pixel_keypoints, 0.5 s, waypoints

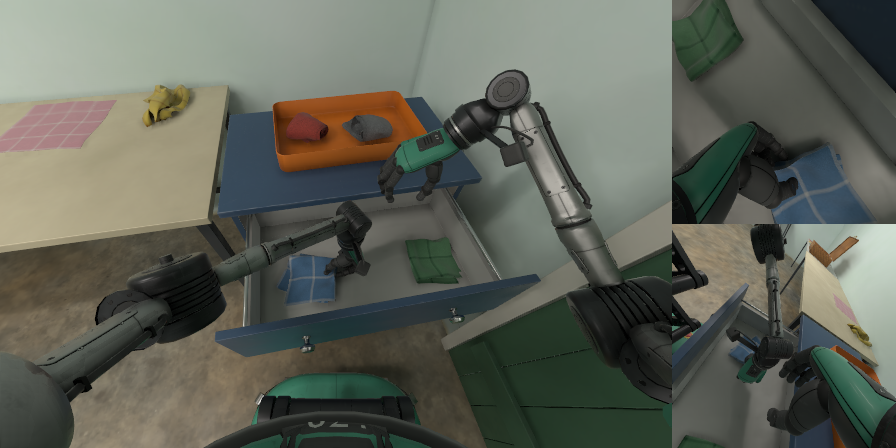R 142 -58 503, -1 59 81, -100 0 -1, 46, tips 15 17 125, 21 77 126, 4 77 125, -13 78 122, -28 79 109. L -6 135 686, -64 54 54, -75 -27 -61, 16, tips 15 -26 124, 15 -68 125, 7 -44 72, -10 -40 66, -22 -39 59. Base. Head 0 45. Camera 1253, 0 -58 -81

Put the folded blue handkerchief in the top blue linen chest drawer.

R585381500585456500550456500t500500500i500500500m500500500r500500500l500500500 L534532475496563473509567482t500503500i500497500m500500502r500500500l500499500
